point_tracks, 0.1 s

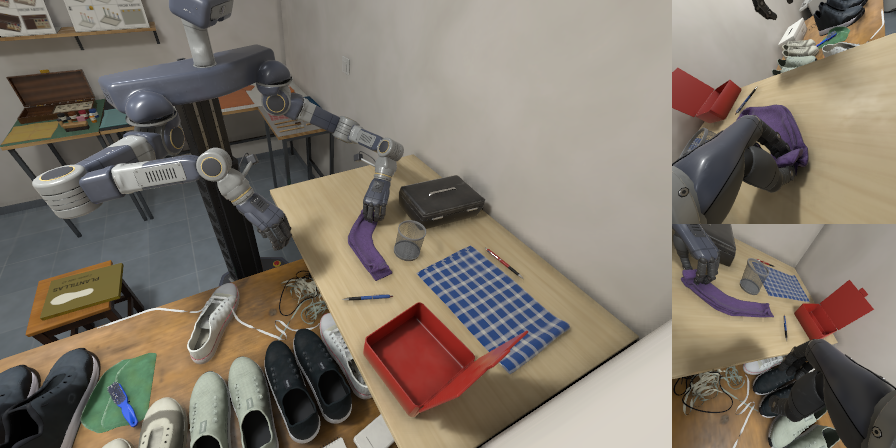R -166 34 814, -1 73 69, 93 26 -25, 40, tips 15 20 124, 21 75 126, 4 74 125, -13 75 121, -28 77 109. L 114 -24 1060, -4 77 63, 38 -57 73, 8, tips 15 -30 124, 21 -51 125, 4 -53 125, -13 -48 122, -28 -51 109. Base. Camera 722, 2 -73 -68
0: (266.5, 200.9, 0.732)
1: (263.1, 232.8, 0.822)
2: (282.9, 238.7, 0.806)
3: (0.015, 0.020, 0.124)
4: (0.021, 0.075, 0.126)
5: (0.004, 0.074, 0.125)
6: (-0.013, 0.075, 0.121)
7: (-0.028, 0.077, 0.109)
10: (372.0, 186.8, 0.984)
11: (369.0, 213.8, 1.070)
12: (366.6, 218.2, 1.050)
13: (0.015, -0.030, 0.124)
14: (0.021, -0.051, 0.125)
15: (0.004, -0.053, 0.125)
16: (-0.013, -0.048, 0.122)
17: (-0.028, -0.051, 0.109)
base: (0.000, 0.000, 0.000)

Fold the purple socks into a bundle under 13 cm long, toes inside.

0: (266.7, 200.9, 0.732)
1: (263.2, 232.7, 0.822)
2: (283.1, 238.8, 0.806)
4: (0.021, 0.075, 0.125)
5: (0.004, 0.075, 0.125)
6: (-0.013, 0.074, 0.121)
10: (371.8, 187.8, 0.987)
11: (368.5, 215.2, 1.070)
12: (366.7, 218.4, 1.056)
13: (0.015, -0.036, 0.124)
14: (0.021, -0.047, 0.124)
15: (0.004, -0.049, 0.125)
16: (-0.013, -0.047, 0.121)
17: (-0.028, -0.049, 0.109)
